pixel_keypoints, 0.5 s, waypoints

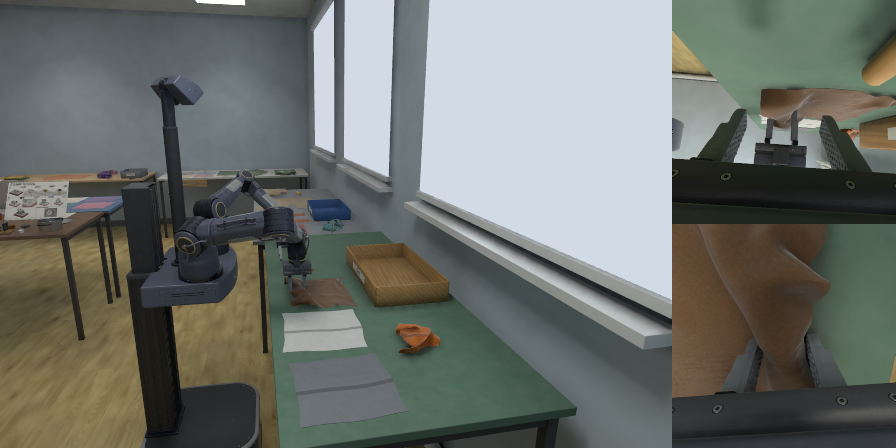R -156 267 1646, 0 97 25, -98 5 -19, 43. L -209 153 1859, 16 77 -62, 98 -5 19, 70. Base. Camera 688, 0 -97 -25

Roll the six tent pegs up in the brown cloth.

L425532453447557477431564452 B500500500
